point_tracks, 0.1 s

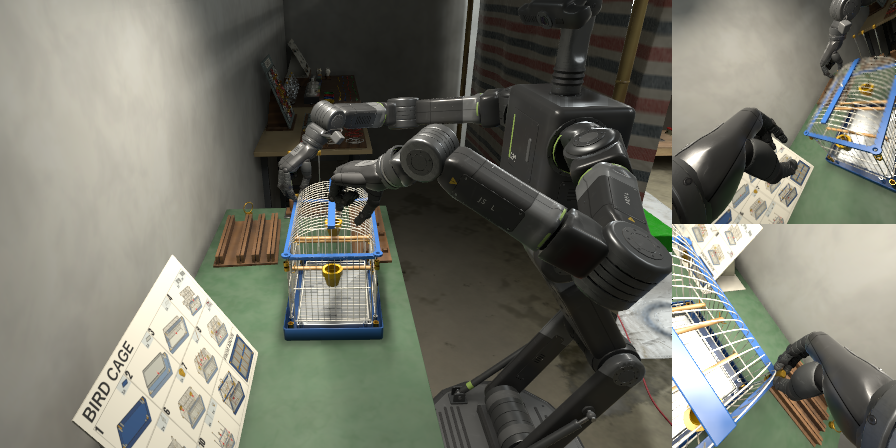R -106 -81 1321, 2 89 45, -91 20 -36, 8, tips 16 35 125, 24 57 126, 6 59 127, -10 43 56, -22 41 51. L 25 -23 894, -24 75 61, 73 56 -39, 17, tips 15 -24 125, 15 -69 125, 7 -43 74, -10 -40 66, -21 -39 59. Base. Camera 752, -2 -90 -44
0: (293.4, 150.7, 1.267)
1: (300.7, 192.1, 1.326)
2: (290.9, 194.0, 1.316)
3: (0.016, 0.035, 0.125)
4: (0.024, 0.057, 0.126)
5: (0.006, 0.059, 0.127)
6: (-0.010, 0.043, 0.056)
7: (-0.022, 0.041, 0.051)
10: (367.1, 155.9, 0.821)
11: (356.1, 216.2, 0.887)
12: (341.0, 205.1, 0.902)
13: (0.015, -0.024, 0.125)
14: (0.015, -0.069, 0.125)
15: (0.007, -0.043, 0.074)
16: (-0.010, -0.040, 0.066)
17: (-0.021, -0.039, 0.059)
base: (0.000, 0.000, 0.000)

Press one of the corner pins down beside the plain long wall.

0: (293.8, 149.5, 1.265)
1: (301.4, 191.0, 1.325)
2: (290.8, 193.0, 1.314)
3: (0.016, 0.033, 0.125)
4: (0.024, 0.059, 0.126)
5: (0.007, 0.060, 0.126)
6: (-0.011, 0.042, 0.056)
7: (-0.021, 0.041, 0.051)
10: (367.6, 156.0, 0.820)
11: (356.5, 216.2, 0.887)
12: (341.5, 205.3, 0.901)
16: (-0.010, -0.041, 0.066)
17: (-0.021, -0.040, 0.059)
